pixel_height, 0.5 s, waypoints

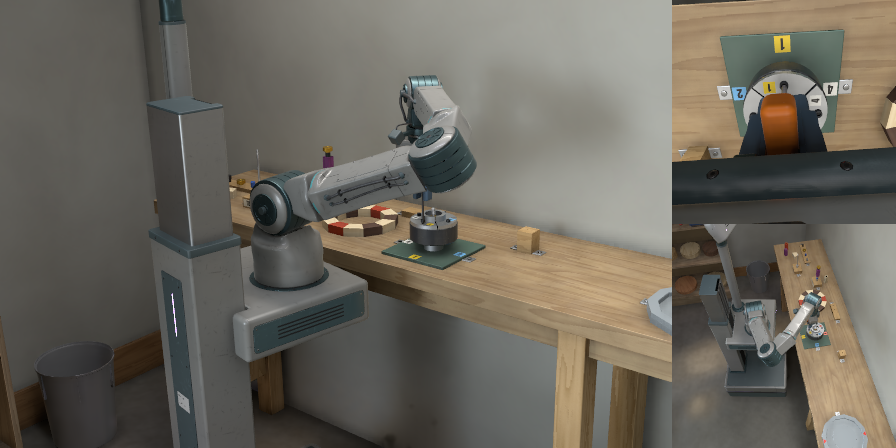R 167 573 1875, -1 100 0, -77 -1 64, 17. Base. Camera 720, -1 32 95, 100 4 0

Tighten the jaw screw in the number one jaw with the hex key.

R421196140500522500483
